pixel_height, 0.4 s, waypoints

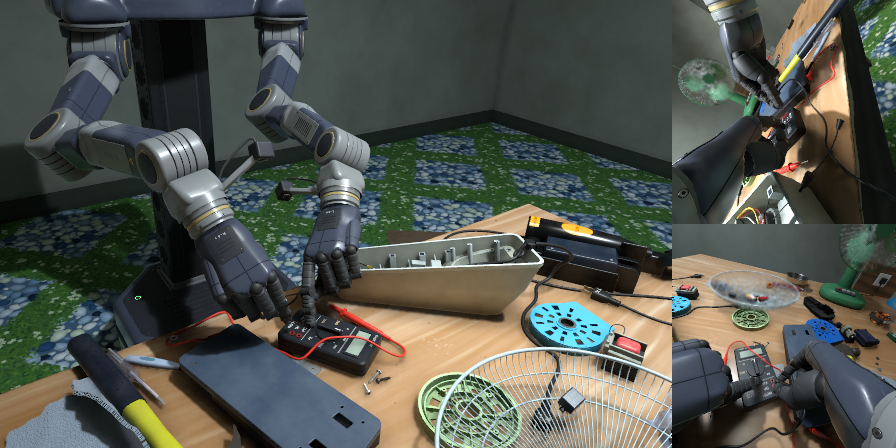R -53 410 538, 40 91 14, 41 -4 -91, 0, tips 16 39 124, 16 55 125, 6 45 62, -10 43 56, -22 42 51. L 18 445 607, 26 91 -32, 37 21 90, 0, tips 32 -78 94, 29 -109 122, 5 -40 64, -10 -38 59, -22 -38 55. Camera 468, 2 46 89, 100 -4 0

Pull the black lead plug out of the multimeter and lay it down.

R282314055500500500500t502513495i502487495m500500500r500500500l500500500 L333313000509502496500t501500501i503526505m500500501r500500500l500501500
